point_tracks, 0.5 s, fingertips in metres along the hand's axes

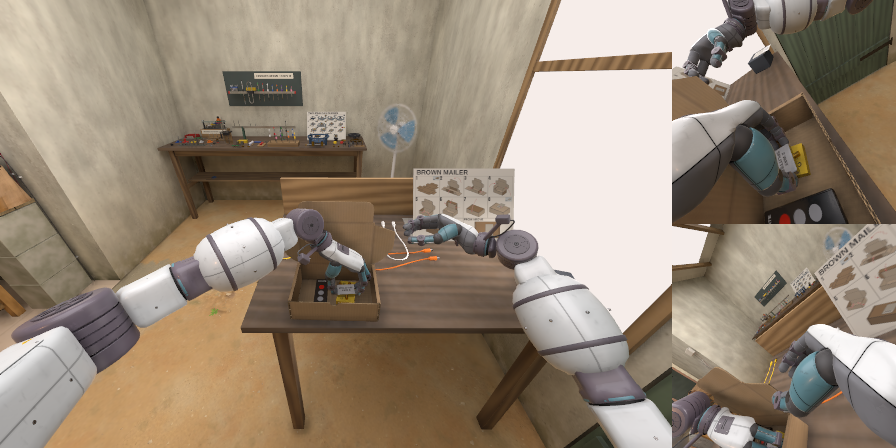R 224 29 712, -97 19 15, 3 -52 86, 36, tips 21 30 153, 30 86 154, 6 87 154. L 33 196 737, 0 85 52, -100 3 -6, 50, tips 21 -21 154, 30 -91 155, 7 -91 154. Base. Head 0 31. Camera 1413, 0 -85 -52
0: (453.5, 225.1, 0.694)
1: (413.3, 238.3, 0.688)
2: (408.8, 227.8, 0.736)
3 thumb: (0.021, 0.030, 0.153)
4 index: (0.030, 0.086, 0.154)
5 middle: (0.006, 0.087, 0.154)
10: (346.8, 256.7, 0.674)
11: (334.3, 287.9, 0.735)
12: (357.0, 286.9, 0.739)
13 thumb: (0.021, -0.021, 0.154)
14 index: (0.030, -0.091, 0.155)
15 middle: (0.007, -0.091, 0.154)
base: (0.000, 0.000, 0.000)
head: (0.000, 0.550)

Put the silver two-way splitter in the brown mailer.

0: (453.4, 225.2, 0.694)
1: (413.2, 238.4, 0.689)
2: (408.7, 227.9, 0.737)
10: (346.8, 257.3, 0.675)
11: (333.9, 288.5, 0.736)
12: (357.3, 287.4, 0.740)
13 thumb: (0.021, -0.020, 0.154)
14 index: (0.030, -0.092, 0.155)
15 middle: (0.007, -0.092, 0.154)
